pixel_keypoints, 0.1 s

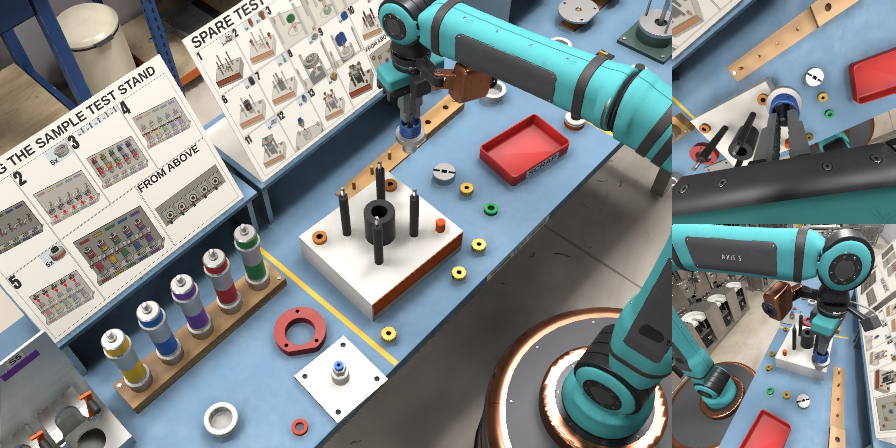R 137 -206 1374, 7 60 80, 89 -40 22, 11. Camera 1216, -7 -59 -80

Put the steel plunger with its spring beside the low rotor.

R576295546570366544580361542
